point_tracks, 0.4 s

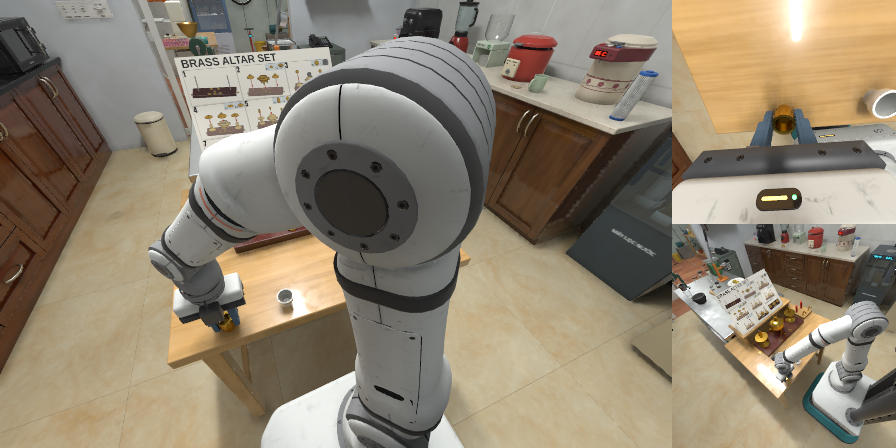R -231 206 549, 0 73 68, 93 -25 26, 29. Base. Head -23 43. Camera 550, 0 -73 -68
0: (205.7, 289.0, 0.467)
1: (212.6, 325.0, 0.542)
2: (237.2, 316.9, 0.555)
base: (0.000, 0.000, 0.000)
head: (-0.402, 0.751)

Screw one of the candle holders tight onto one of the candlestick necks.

0: (202.9, 281.0, 0.457)
1: (217.8, 316.5, 0.536)
2: (228.0, 313.0, 0.542)
